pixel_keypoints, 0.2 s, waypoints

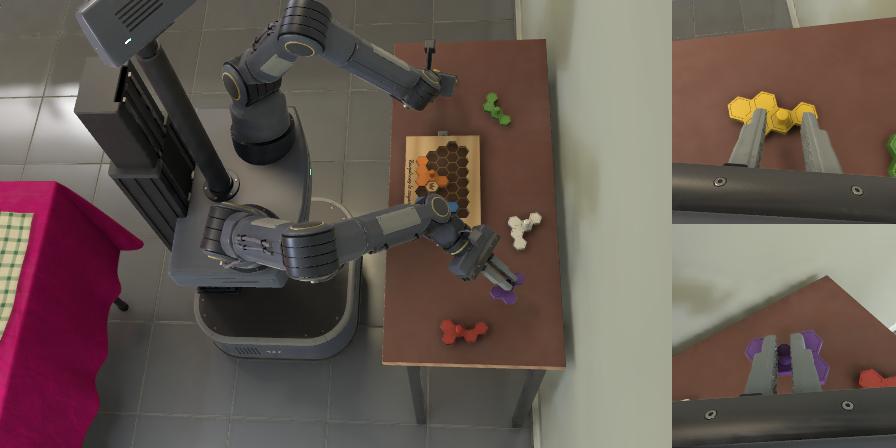R 354 118 1615, 76 61 22, -54 78 -30, 11. L 249 -356 1892, 31 -30 90, 94 23 -25, 30. Base. Camera 2386, -13 -43 -89

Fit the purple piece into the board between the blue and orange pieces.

R618529502664564505661577507 L591289500 B500500500
